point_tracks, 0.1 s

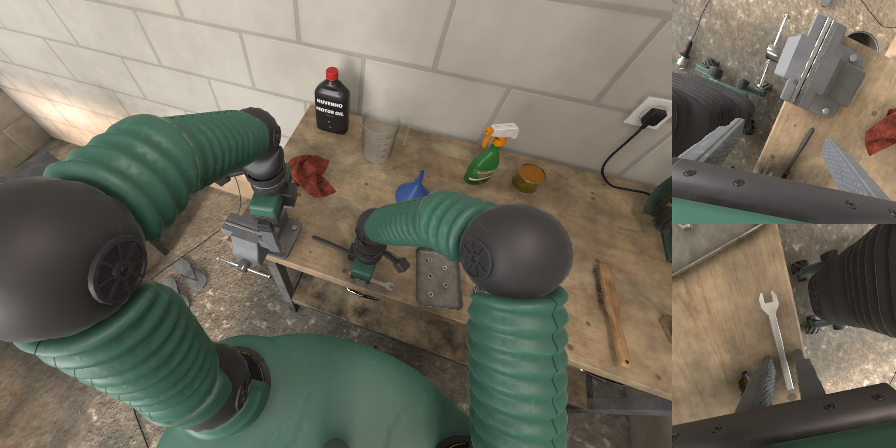R 74 138 814, 0 51 86, -35 80 -48, 26. L -120 1 670, 0 51 86, 16 -85 51, 102. Base. Head 19 59. Camera 1136, 0 -51 -86
0: (366.7, 255.7, 0.711)
1: (365.2, 267.0, 0.825)
2: (359.9, 282.3, 0.803)
10: (270.9, 190.4, 0.567)
11: (287.4, 201.0, 0.701)
12: (273.3, 247.9, 0.639)
base: (0.000, 0.000, 0.000)
head: (0.338, 1.031)

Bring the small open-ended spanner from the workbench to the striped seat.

0: (366.7, 256.4, 0.715)
1: (365.2, 267.5, 0.829)
2: (360.0, 282.7, 0.807)
10: (270.9, 190.5, 0.567)
11: (287.4, 201.1, 0.701)
12: (273.3, 248.0, 0.639)
